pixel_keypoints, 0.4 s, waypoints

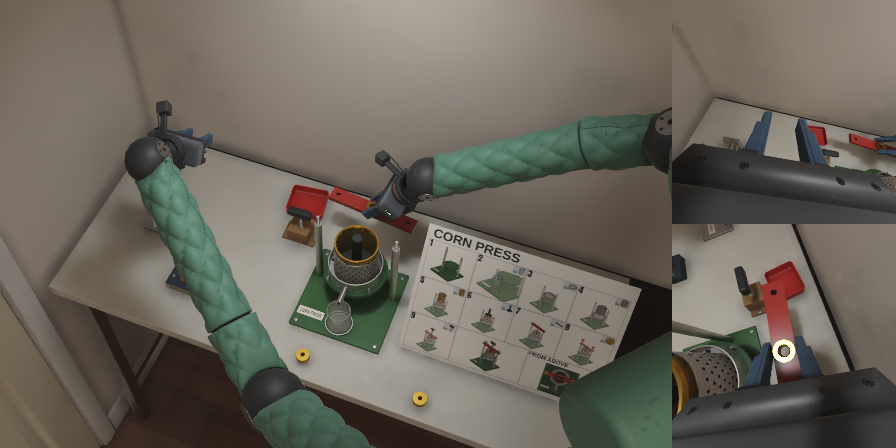R 81 -38 1893, -50 25 83, 46 -73 50, 32. L -286 -181 1770, 29 -31 91, 94 28 -21, 34. Base. Camera 2482, -1 -57 -82

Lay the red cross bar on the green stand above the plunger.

R566412427529452430536431428 L335388500 B500500500
